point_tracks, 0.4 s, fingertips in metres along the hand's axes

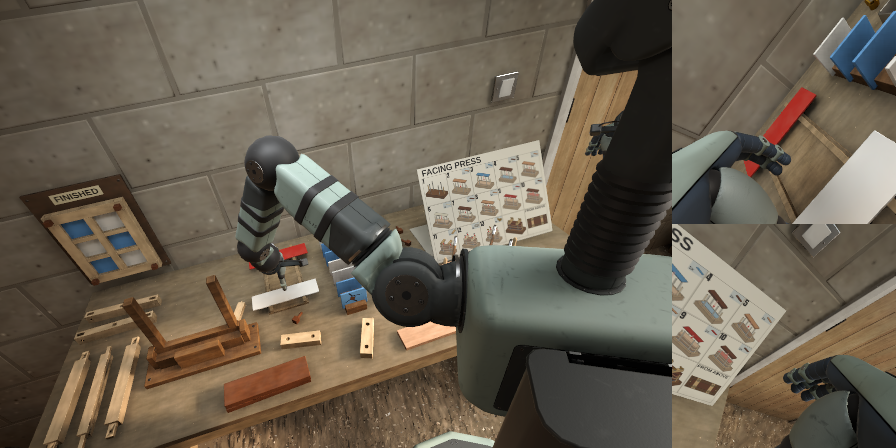R 640 -154 822, 12 78 61, 23 -62 75, 81, tips 13 -10 103, 18 89 104, 3 90 105, -11 90 102. L -154 153 967, 13 77 62, 25 58 -78, 65, tips 13 -1 105, 20 -78 105, 6 -78 105, -8 -34 55. Base. Camera 779, -12 -79 -61
0: (615.7, 111.9, 0.748)
1: (604.2, 170.5, 0.784)
2: (589.6, 150.8, 0.859)
3 thumb: (0.013, -0.010, 0.103)
4 index: (0.018, 0.089, 0.104)
5 middle: (0.003, 0.090, 0.105)
6 ring: (-0.011, 0.090, 0.102)
10: (271.1, 245.5, 0.892)
11: (283.4, 286.7, 0.934)
12: (279.8, 266.0, 1.000)
13 thumb: (0.013, -0.001, 0.105)
14 index: (0.020, -0.078, 0.105)
15 middle: (0.006, -0.078, 0.105)
16 ring: (-0.008, -0.034, 0.055)
base: (0.000, 0.000, 0.000)

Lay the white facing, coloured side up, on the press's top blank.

0: (615.8, 112.0, 0.748)
1: (604.3, 170.6, 0.784)
2: (589.7, 150.8, 0.859)
10: (270.4, 251.0, 0.905)
11: (282.7, 291.3, 0.947)
12: (278.6, 270.6, 1.012)
16 ring: (-0.009, -0.034, 0.055)
